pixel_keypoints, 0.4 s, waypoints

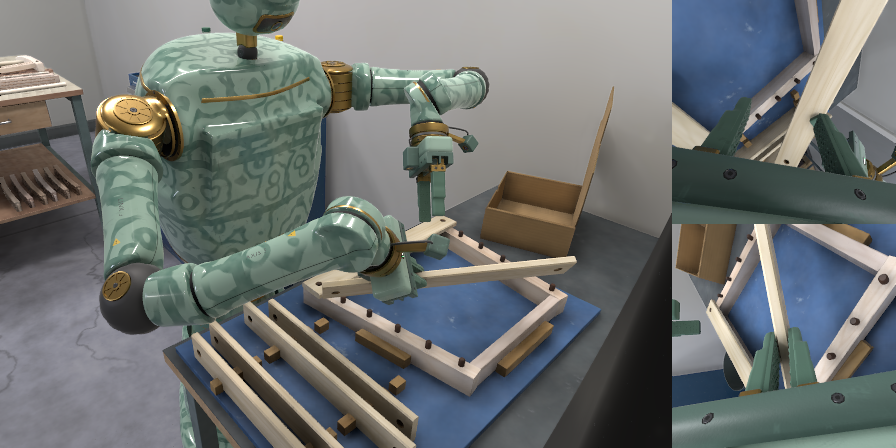R 125 81 748, 53 33 79, 11 89 -45, 11. L 167 -20 843, 0 99 -13, 12 -13 -98, 64. Base. Camera 605, 2 -87 -49

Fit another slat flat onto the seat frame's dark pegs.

R522529522561545514561563525 L603374480608460462598481464 B500500500
